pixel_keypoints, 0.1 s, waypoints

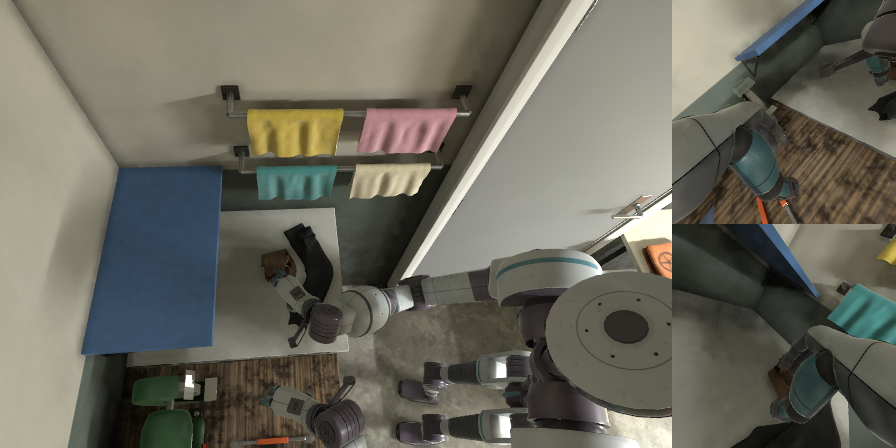R -167 222 1288, -28 19 94, -51 -86 2, 57, tips 21 19 153, 30 96 155, 6 97 155. L -124 484 1080, -14 46 87, 95 32 -2, 62, tips 21 -17 153, 30 -99 154, 6 -99 154. Base. Camera 2227, 8 -48 -87

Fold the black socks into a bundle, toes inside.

R459602490461625487444593490t500500500i500501500m500500500 L455759501468774501438757501t500500500i500500500m500500500 B500500500
